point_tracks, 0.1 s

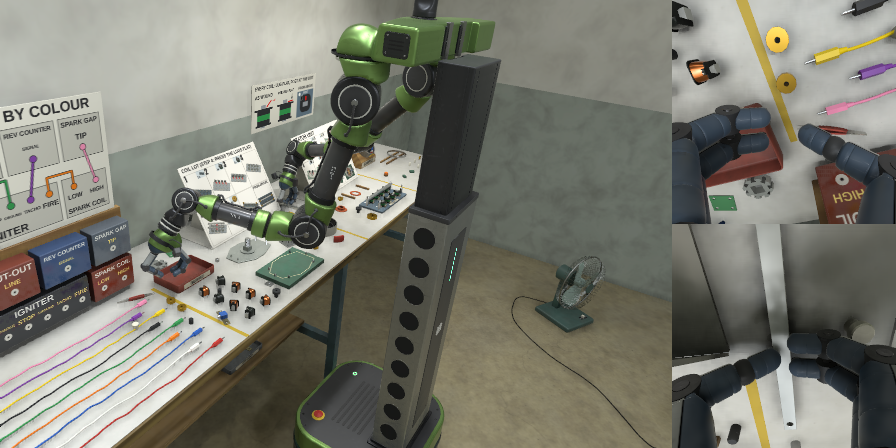R -207 -80 2156, -7 88 48, 49 -39 78, 5, tips 0 -11 127, 12 11 130, -12 11 130. L -487 150 1466, -9 89 44, -81 20 -56, 22, tips 0 20 129, 12 -19 131, -12 -19 131. Base. Camera 914, 9 -89 -45
0: (286.8, 178.3, 2.099)
1: (284.6, 205.3, 2.146)
2: (287.9, 203.1, 2.166)
3: (0.000, -0.011, 0.127)
4: (0.012, 0.011, 0.130)
5: (-0.012, 0.011, 0.130)
10: (163.9, 238.5, 1.413)
11: (159.4, 276.8, 1.454)
12: (173.7, 273.1, 1.477)
13: (0.000, 0.020, 0.129)
14: (0.012, -0.019, 0.131)
15: (-0.012, -0.019, 0.131)
base: (0.000, 0.000, 0.000)

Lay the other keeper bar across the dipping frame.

0: (287.1, 172.8, 2.088)
1: (285.2, 199.8, 2.138)
2: (287.9, 198.2, 2.153)
3: (0.000, -0.003, 0.124)
4: (0.012, 0.004, 0.127)
5: (-0.012, 0.003, 0.126)
10: (163.9, 238.5, 1.412)
11: (159.4, 276.9, 1.454)
12: (173.7, 273.2, 1.477)
14: (0.012, -0.018, 0.131)
15: (-0.012, -0.018, 0.131)
